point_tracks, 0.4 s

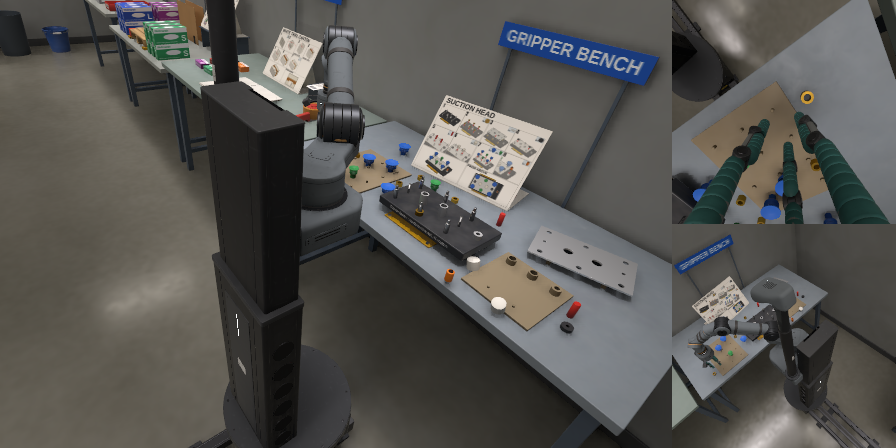R -31 -302 1511, -8 81 58, -72 -45 53, 46. Base. Camera 748, 8 -80 -59
0: (329.2, 113.1, 1.441)
1: (333.1, 146.8, 1.493)
2: (320.8, 140.7, 1.528)
base: (0.000, 0.000, 0.000)

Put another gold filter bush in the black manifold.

0: (318.8, 113.7, 1.490)
1: (322.5, 146.3, 1.542)
2: (311.7, 140.1, 1.579)
